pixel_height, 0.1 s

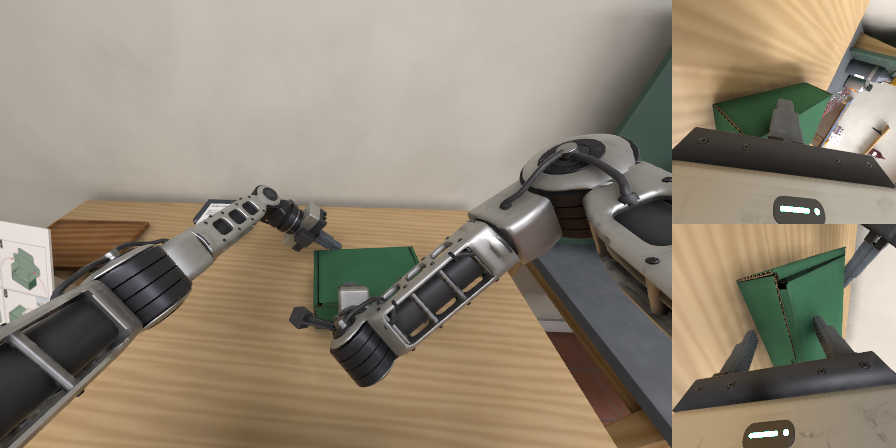R 26 448 292, -3 70 71, -2 -71 70, 78. L 0 445 467, 76 65 2, 64 -76 2, 0. Base. Camera 522, 0 62 78, 100 0 0

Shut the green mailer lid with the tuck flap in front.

R348312060500500500499 L335245077 B500500500
